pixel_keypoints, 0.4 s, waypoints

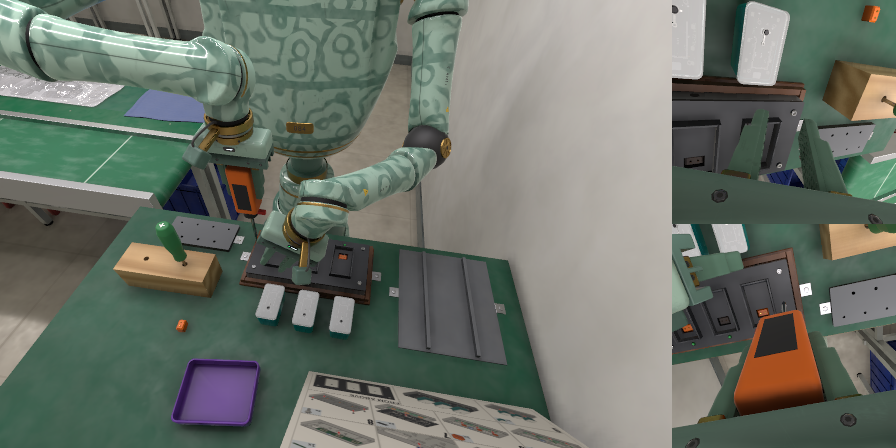R -167 -64 563, -6 64 76, -99 -13 3, 42. L -122 75 601, -50 50 71, -85 -42 -30, 28. Base. Camera 636, 5 -64 -76

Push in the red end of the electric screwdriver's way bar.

R398363499425450498398445500 L485492529435516497449531504 B500500500
